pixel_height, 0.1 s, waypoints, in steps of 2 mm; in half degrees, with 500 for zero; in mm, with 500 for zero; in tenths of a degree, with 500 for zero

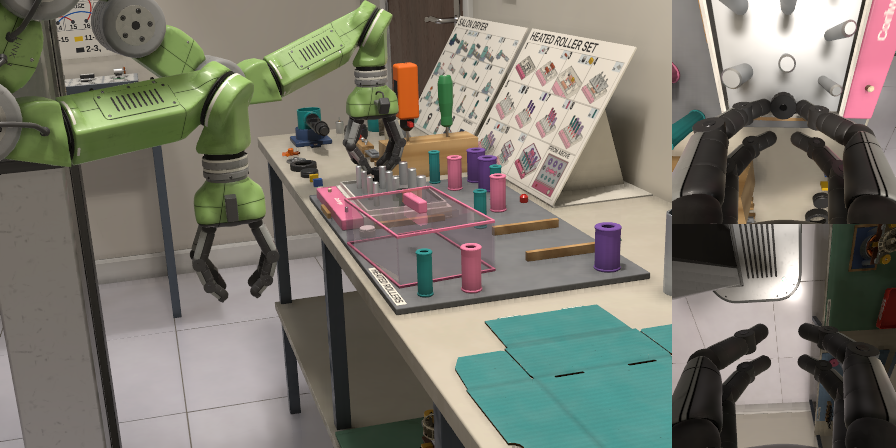R -159 432 1162, 0 100 0, 98 0 18, 29, tips 19 -22 147, 18 22 146, -18 22 147, -18 -22 146. L 48 401 1677, 0 100 0, -98 0 -21, 22, tips 18 18 147, 18 -20 147, -18 -15 146, -18 15 146. Base. Camera 1245, -2 29 96, 100 6 0

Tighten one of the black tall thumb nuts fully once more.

R237283407500500500501i500500500m500500500r500500499 L374164422501498500482t500470482i500545470m500539474r500462475
